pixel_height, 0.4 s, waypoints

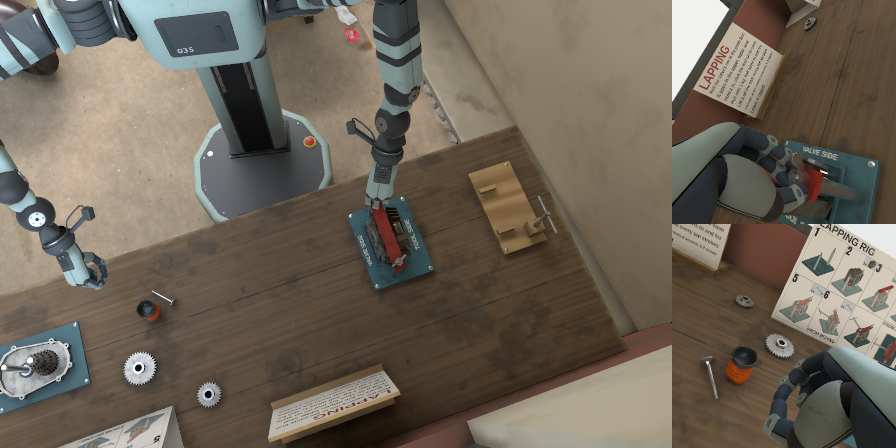R -534 1221 279, 37 93 5, 10 1 -99, 0, tips 14 33 90, 17 42 91, 6 37 57, -8 35 51. L 59 1190 449, 1 100 1, 19 -1 98, 7, tips 12 -28 104, 20 -51 105, 5 -45 103, -8 -34 53. Base. Camera 1335, -2 95 31, 100 2 0

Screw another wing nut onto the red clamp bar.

R105274113t501503499i500498499m500500500r500500500 L373195144500611501493t502489496i498509497m500502500r500500497 B500500500
